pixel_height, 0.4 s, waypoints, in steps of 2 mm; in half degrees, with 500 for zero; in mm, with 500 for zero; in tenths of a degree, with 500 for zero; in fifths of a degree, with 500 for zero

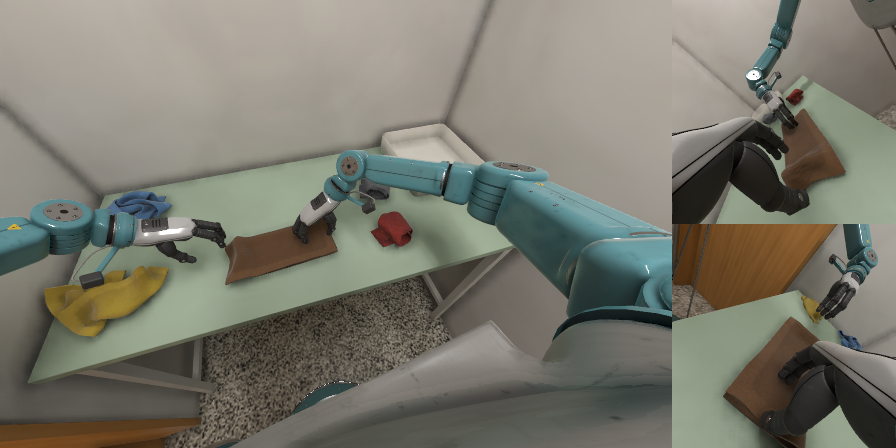R -50 535 380, 0 100 0, -95 0 -32, 51, tips 15 14 124, 21 80 126, 4 80 125. L -296 469 290, 22 97 12, -86 26 -44, 58, tips 15 -10 125, 21 -84 126, 4 -83 125. Base. Head -22 52. Camera 1357, 0 79 61, 100 0 0

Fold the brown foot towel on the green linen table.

R317234410500501500501t500500500i500500500 L205250444500500500501t499501500i500500500m500500500 B501500500 E501500
